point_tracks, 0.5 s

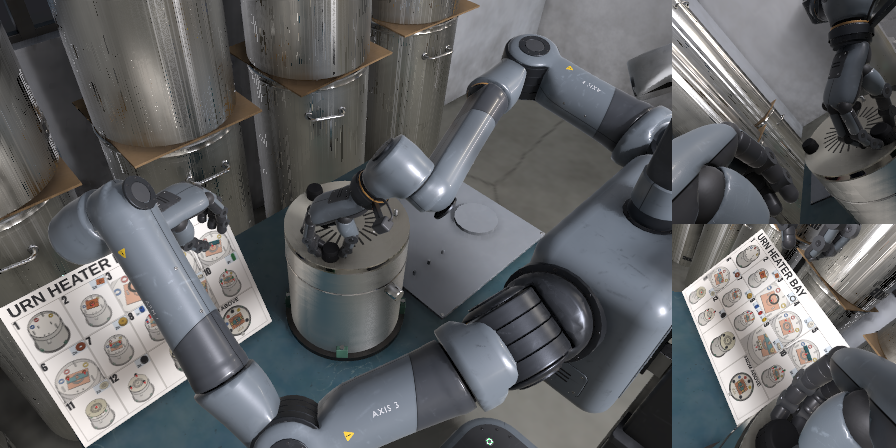R -10 44 957, 1 71 70, -96 -18 20, 23, tips 15 26 123, 25 67 124, 6 65 123, -14 42 57. L -197 16 861, 18 46 87, -49 81 -33, 20, tips 17 -29 123, 25 -65 125, 6 -65 124, -14 -66 121. Base. Camera 991, 0 -71 -70
0: (328.0, 196.7, 0.872)
1: (341.6, 250.7, 0.952)
2: (317.5, 245.9, 0.961)
3: (0.015, 0.026, 0.123)
4: (0.025, 0.067, 0.124)
5: (0.006, 0.065, 0.123)
6: (-0.014, 0.042, 0.057)
10: (175.6, 194.5, 0.756)
11: (201.3, 243.8, 0.854)
12: (215.7, 223.0, 0.867)
13: (0.017, -0.029, 0.123)
14: (0.025, -0.065, 0.125)
15: (0.006, -0.065, 0.124)
16: (-0.014, -0.066, 0.121)
base: (0.000, 0.000, 0.000)

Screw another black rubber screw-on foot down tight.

0: (327.9, 196.8, 0.869)
1: (331.8, 254.4, 0.944)
2: (326.3, 242.8, 0.964)
3: (0.018, 0.030, 0.123)
4: (0.025, 0.065, 0.124)
6: (-0.013, 0.042, 0.056)
10: (174.8, 195.3, 0.756)
11: (200.6, 244.6, 0.854)
12: (215.1, 223.6, 0.867)
13: (0.017, -0.028, 0.124)
16: (-0.015, -0.065, 0.121)
base: (0.000, 0.000, 0.001)
